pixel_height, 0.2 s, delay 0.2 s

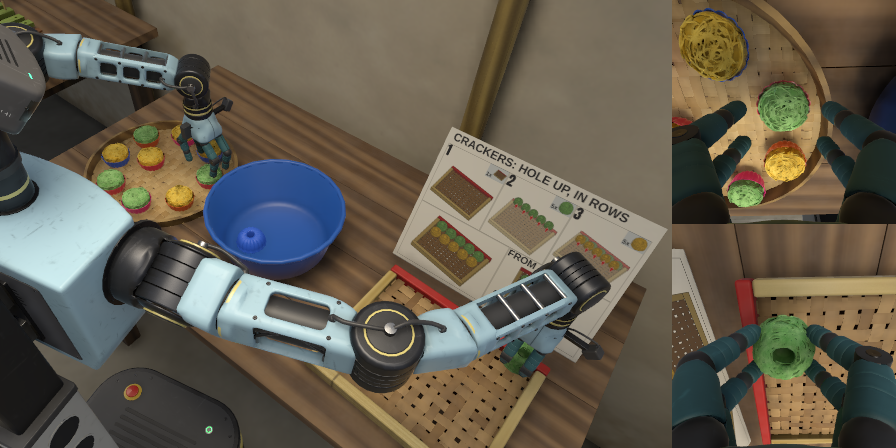R 378 816 431, -2 100 1, -65 0 -76, 37, tips 19 -26 131, 19 26 131, -19 26 131, -19 -27 131. L -245 828 903, 1 100 -1, 78 -1 -62, 64, tips 19 40 131, 19 -40 131, -19 -40 131, -19 40 131. Base. Camera 908, 5 75 66, 100 -6 0

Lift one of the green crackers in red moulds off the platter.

R521354088499500499486t499504499i501491498m501492498r501508498 L206159077501500500501t500500500i500500500m500500500r500500500 B500500500
